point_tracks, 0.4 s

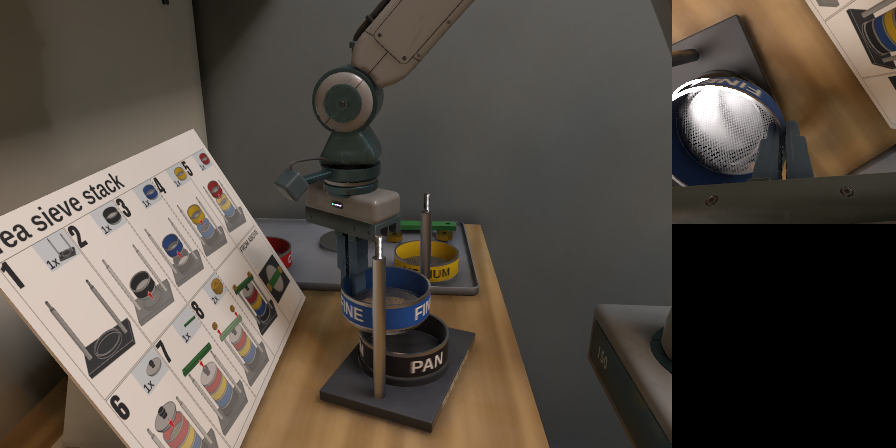R 21 72 681, 3 94 34, -73 -21 65, 3. Base. Camera 397, -3 -94 -34
0: (350.0, 187.7, 0.640)
1: (359.3, 283.3, 0.673)
2: (345.1, 278.0, 0.689)
base: (0.000, 0.000, 0.000)

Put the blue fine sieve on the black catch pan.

0: (359.8, 189.8, 0.617)
1: (369.3, 287.7, 0.652)
2: (354.2, 284.6, 0.661)
